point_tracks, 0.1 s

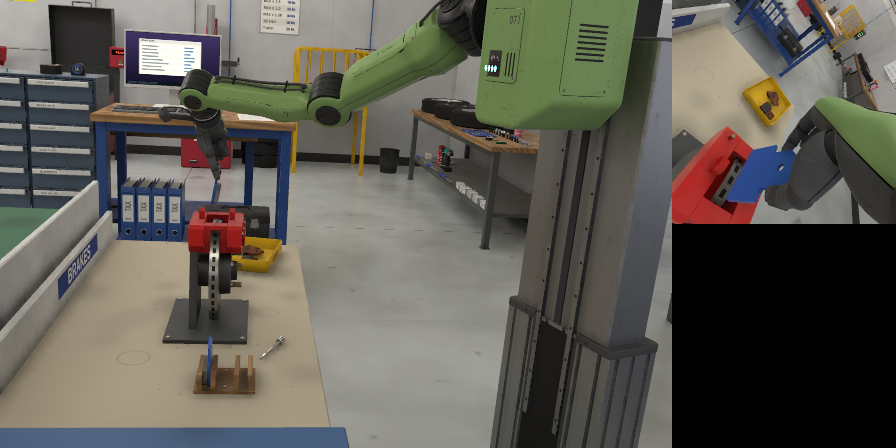R -277 -122 1595, 21 94 27, -11 -26 96, 28, tips 15 17 124, 14 75 125, 6 45 63, -10 43 56. Base. Camera 679, 6 -97 -25
0: (202.5, 119.9, 1.562)
1: (215.4, 172.4, 1.572)
2: (216.6, 168.7, 1.618)
3: (0.015, 0.017, 0.124)
4: (0.014, 0.075, 0.125)
5: (0.006, 0.045, 0.063)
6: (-0.010, 0.043, 0.056)
base: (0.000, 0.000, 0.000)

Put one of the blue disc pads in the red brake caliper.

0: (203.4, 128.3, 1.566)
1: (215.7, 180.1, 1.584)
2: (216.4, 177.4, 1.615)
3: (0.014, 0.033, 0.121)
4: (0.017, 0.059, 0.122)
base: (0.000, 0.000, -0.001)
